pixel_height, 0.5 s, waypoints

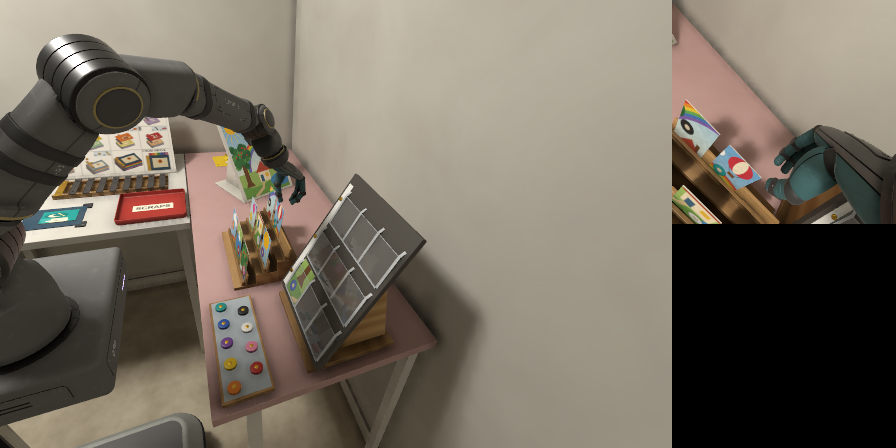R -83 412 710, -14 99 -6, 90 16 40, 17, tips 13 25 104, 18 54 106, 4 54 105. Base. Camera 611, 6 56 83, 99 -11 0

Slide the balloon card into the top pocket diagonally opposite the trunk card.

R281197181499500502499t500500500i500500500m500500500
